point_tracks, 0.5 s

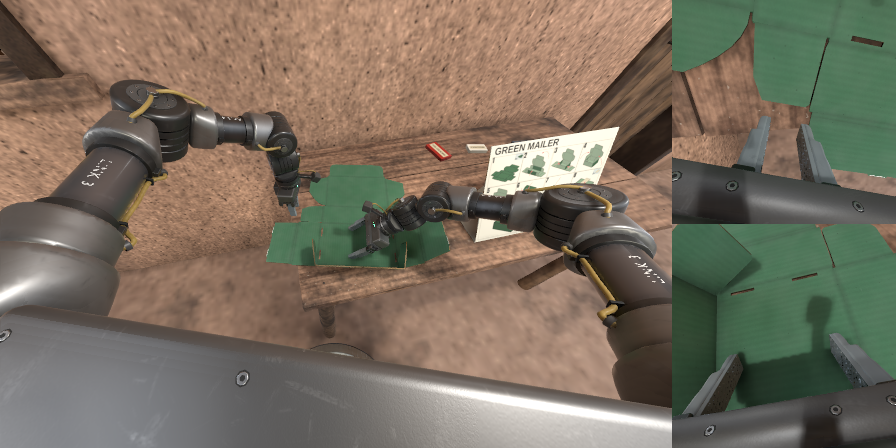R 55 55 731, -68 40 61, 3 -82 57, 95. L -142 -54 780, 0 58 81, -9 81 -58, 30. Base. Head 8 55. Camera 648, 0 -58 -82
0: (382.2, 225.3, 0.658)
1: (352.3, 256.4, 0.698)
2: (351.8, 225.5, 0.765)
10: (287.4, 181.8, 0.682)
11: (292.0, 213.0, 0.766)
12: (294.9, 201.7, 0.795)
base: (0.000, 0.000, 0.000)
head: (0.141, 0.959)

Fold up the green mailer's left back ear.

0: (381.0, 227.2, 0.665)
1: (351.8, 258.1, 0.706)
2: (351.3, 227.4, 0.772)
10: (287.8, 182.4, 0.687)
11: (292.4, 213.2, 0.771)
12: (295.3, 202.0, 0.800)
head: (0.138, 0.958)
